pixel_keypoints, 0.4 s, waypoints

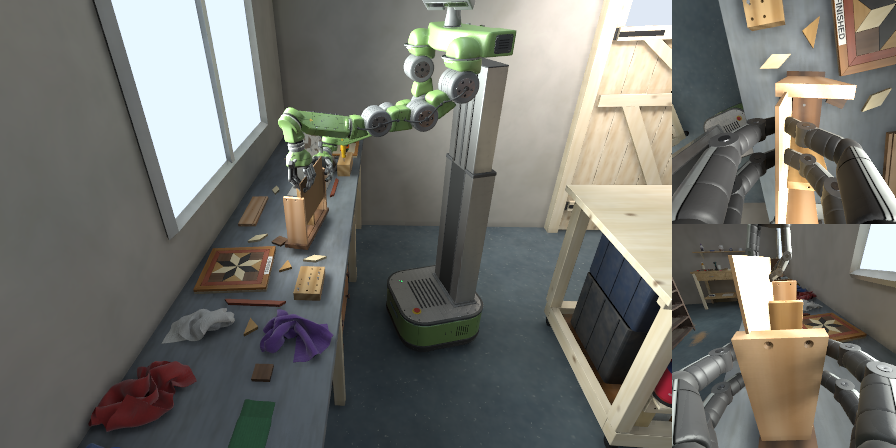R -88 -214 1733, -23 69 -68, -97 -9 24, 76, tips 18 -48 147, 18 43 147, -18 44 147, -18 -47 146. L -120 -139 1497, 13 86 49, -96 -1 29, 0, tips 19 5 144, 18 -7 146, -18 -7 145, -18 5 145. Base. Camera 1729, -5 -86 -51

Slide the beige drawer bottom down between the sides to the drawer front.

R486402500488427501471425499t500505500i500490499m500489499r500514499 L463420520466463519471464519t500468476i500547461m500543467r500452446 B500500500
